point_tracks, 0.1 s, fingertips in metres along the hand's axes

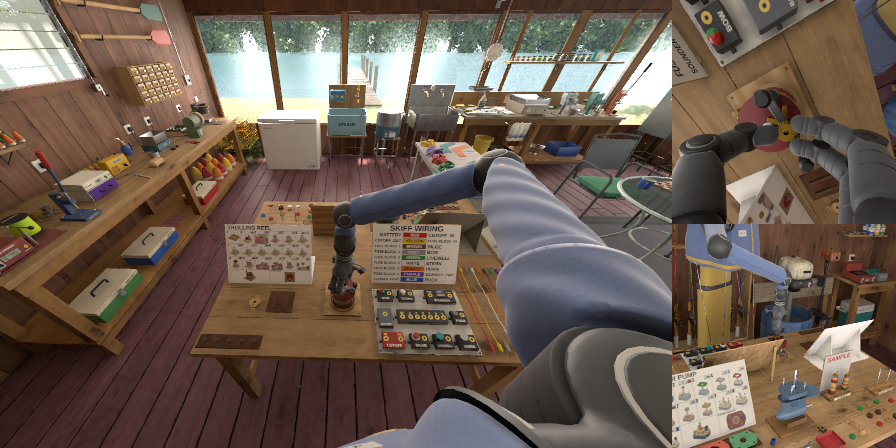R 31 259 942, 0 77 63, -54 54 -65, 13, tips 0 -18 158, 15 17 160, -15 18 161. Base. Camera 941, 0 -77 -63
0: (343.0, 265.9, 0.866)
1: (344.4, 281.7, 0.952)
2: (340.4, 287.3, 0.931)
3 thumb: (0.000, -0.018, 0.158)
4 index: (0.015, 0.017, 0.160)
5 middle: (-0.015, 0.018, 0.161)
base: (0.000, 0.000, 0.000)

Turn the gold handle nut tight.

0: (343.0, 265.9, 0.866)
1: (344.2, 280.9, 0.956)
2: (340.6, 288.2, 0.928)
3 thumb: (0.000, -0.022, 0.158)
4 index: (0.015, 0.021, 0.160)
5 middle: (-0.015, 0.022, 0.161)
